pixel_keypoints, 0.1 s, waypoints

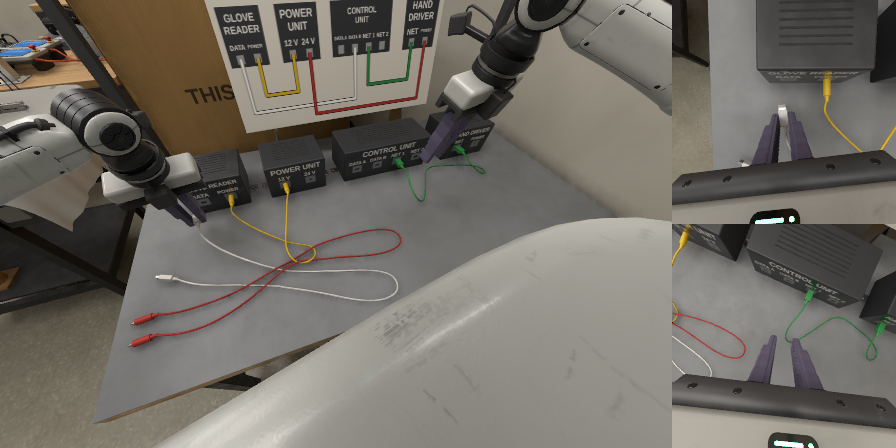R 209 -154 484, -14 42 90, 83 -44 34, 26. L -318 -14 506, -12 42 90, 89 -36 28, 15. Base. Head -29 52. Camera 453, 0 -62 -79

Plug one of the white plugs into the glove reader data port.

R632317502588398501602387501 L336437562371478547359482556 B500500500 E502497
